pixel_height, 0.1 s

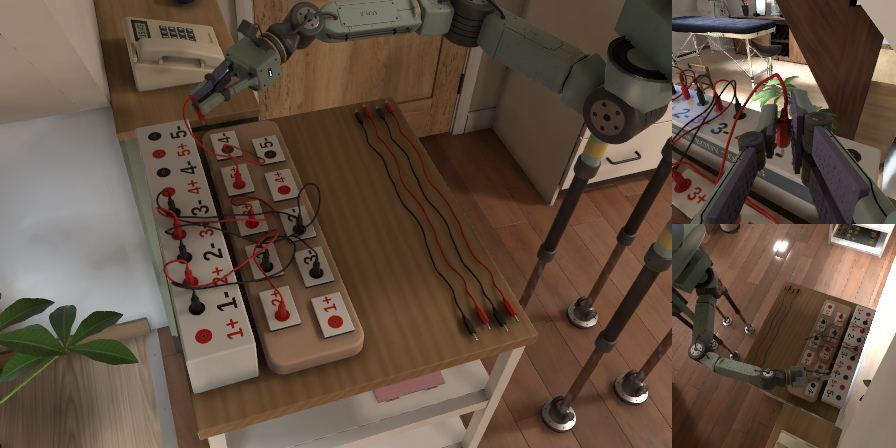R -200 724 914, -66 17 -73, -74 2 67, 11. Base. Camera 920, 3 75 66, 100 -4 0

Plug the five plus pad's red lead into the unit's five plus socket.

R179109189497529505490
